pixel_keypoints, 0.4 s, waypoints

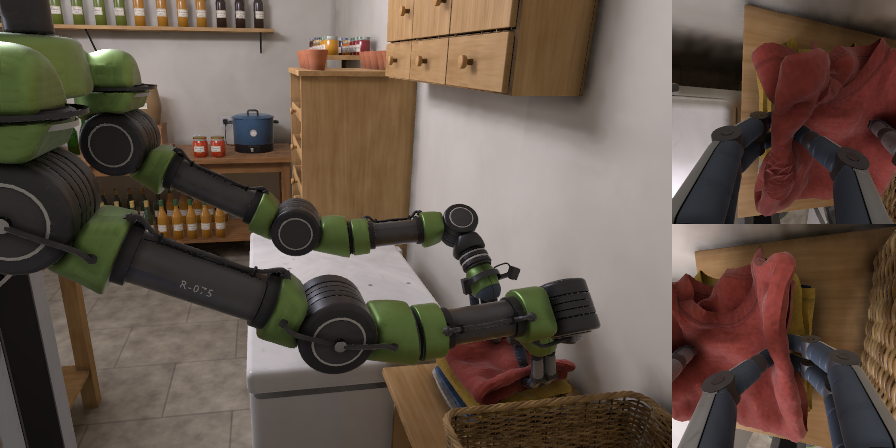R 352 274 878, 16 83 53, 24 49 -84, 3, tips 0 -12 146, 12 8 147, -12 7 147. L 324 228 1001, 24 96 18, 16 14 -98, 4, tips 0 13 145, 12 -7 148, -12 -8 146. Base. Camera 1484, 1 -95 -32

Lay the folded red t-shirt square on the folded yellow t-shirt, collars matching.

R697660506692725502697736508t500530482i500477488m500475486 L645590504658672508655666502t500472484i500525486m500521489 B500500500
